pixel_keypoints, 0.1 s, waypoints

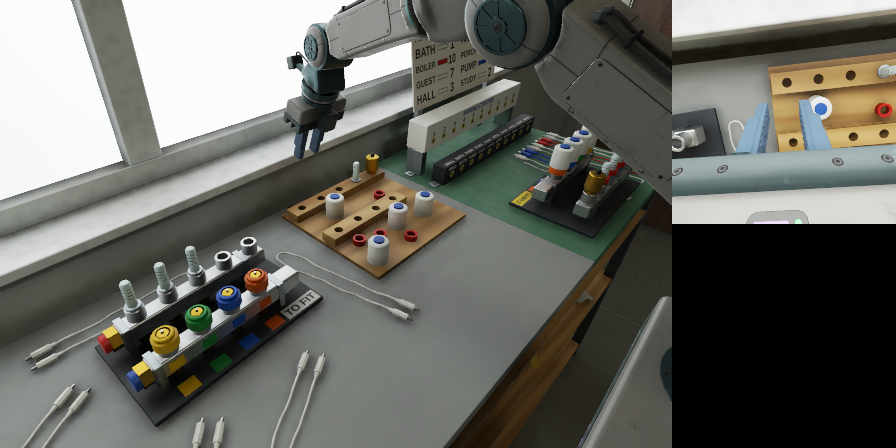R -59 -153 874, -22 63 74, 73 -40 55, 30. Base. Camera 571, 0 -82 -58

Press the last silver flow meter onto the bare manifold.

R493309538473387534490376533 B500500500
